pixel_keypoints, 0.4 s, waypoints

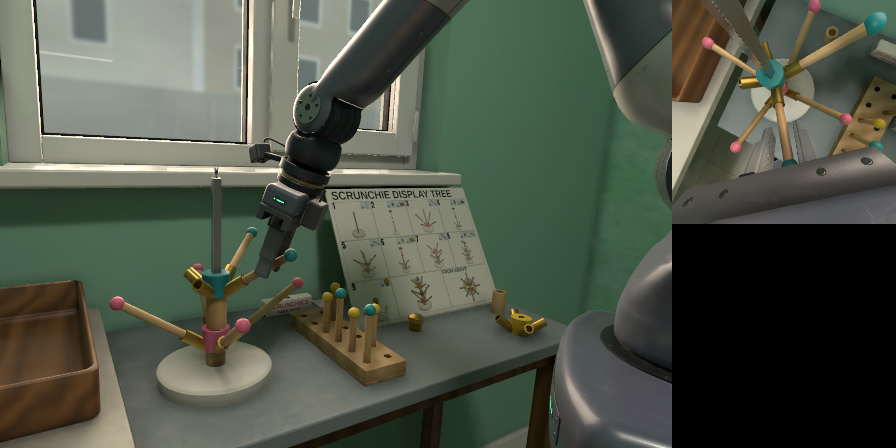R -94 58 631, -37 89 25, 27 -16 95, 27. Camera 357, 5 -98 -17

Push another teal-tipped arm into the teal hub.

R479352395458495427463475430
